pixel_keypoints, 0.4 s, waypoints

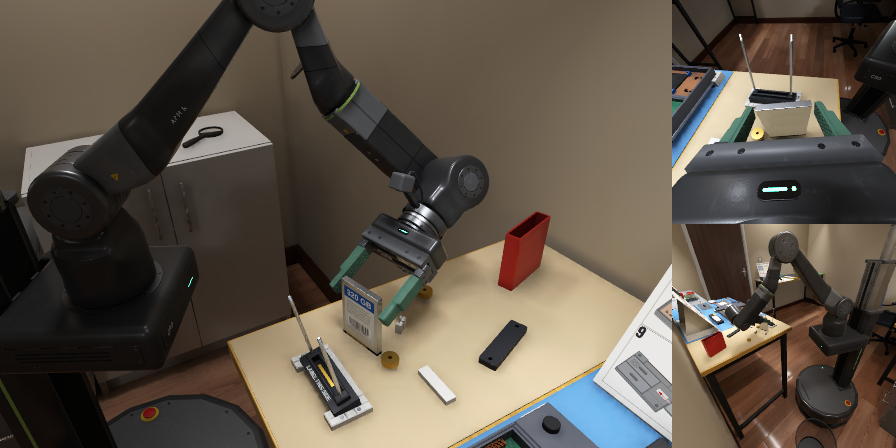R 36 102 661, -63 74 -24, -66 -35 66, 86. Base. Camera 504, -4 -86 -51

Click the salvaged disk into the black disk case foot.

R587483495568611499509557510 B500500500
